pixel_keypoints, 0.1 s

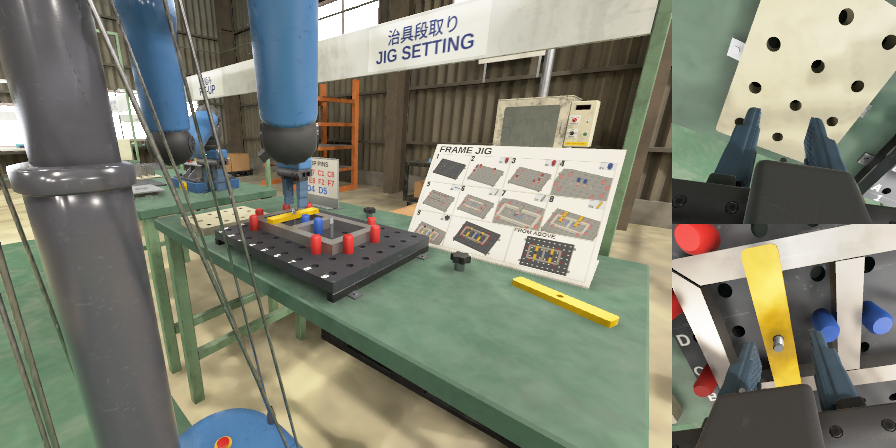R -114 -63 886, 0 96 29, 73 19 -65, 46. L -407 -126 1062, 0 96 28, 88 13 -46, 42. Base. Camera 306, 0 -96 -29

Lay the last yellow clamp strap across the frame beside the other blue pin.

R468393469461458468478462471 L375389500 B500500500
